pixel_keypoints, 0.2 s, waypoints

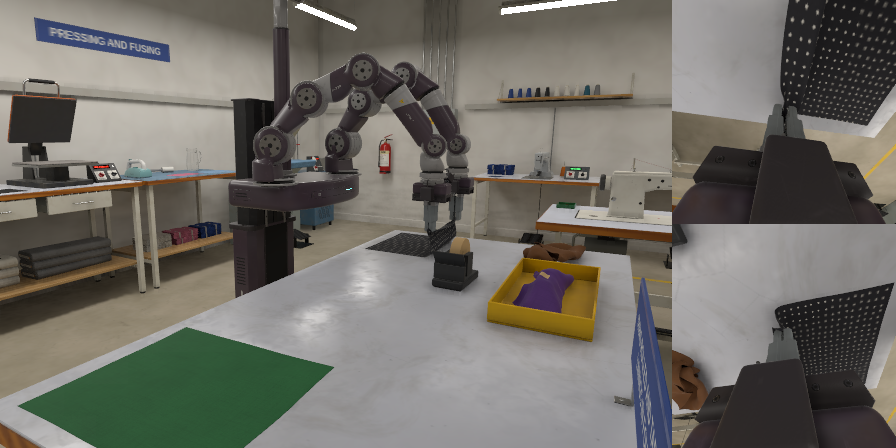R 263 8 1305, -1 98 19, -84 -10 53, 1. L 379 -25 1482, 0 98 17, -85 -9 52, 8. Base. Camera 1195, 0 -98 -19

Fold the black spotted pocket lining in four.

R582433513583496514579496510 L609425511604481509610482513 B500500500
